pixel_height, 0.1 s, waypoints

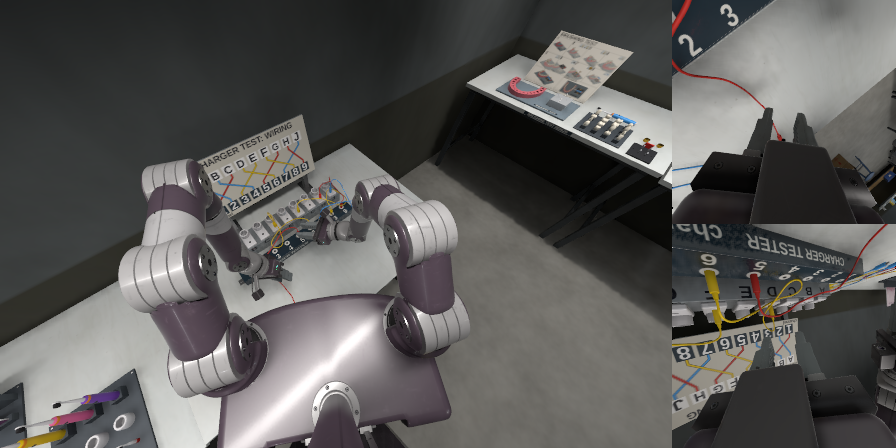R -127 753 439, -90 38 23, -25 0 -97, 32. L -183 789 268, 41 91 6, 91 -40 -6, 32. Base. Camera 908, 0 85 53, 100 0 0

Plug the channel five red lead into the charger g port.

R302229154500499500500 L285282114509551500500 B500500500
